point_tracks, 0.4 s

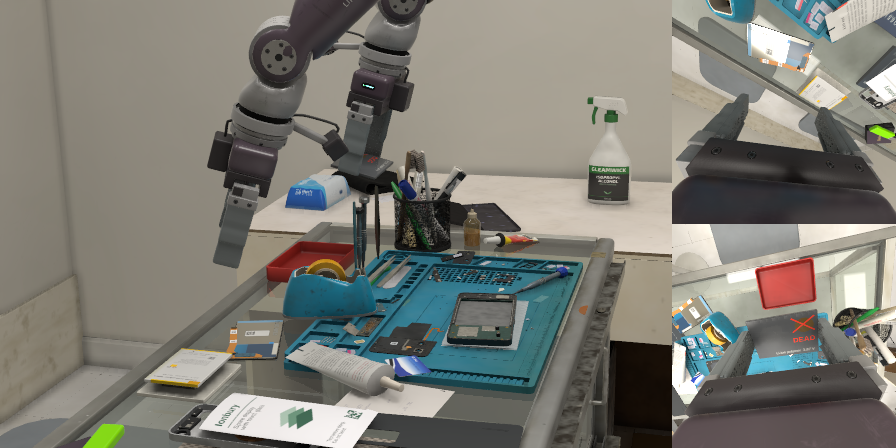R 34 -92 1526, -21 92 34, 31 -27 91, 90. L -120 14 1272, -28 89 35, 3 37 -93, 94. Base. Camera 486, -3 -96 -26
0: (379.9, 70.6, 1.485)
1: (348.0, 164.2, 1.476)
2: (371.6, 147.1, 1.576)
10: (256.2, 138.4, 1.230)
11: (226.7, 255.9, 1.219)
12: (232.4, 217.2, 1.325)
base: (0.000, 0.000, 0.000)

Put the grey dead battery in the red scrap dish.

0: (341.3, 92.2, 1.527)
1: (307.2, 181.2, 1.522)
2: (331.5, 165.6, 1.614)
10: (220.7, 182.0, 1.180)
11: (173.7, 299.8, 1.170)
12: (211.0, 264.1, 1.275)
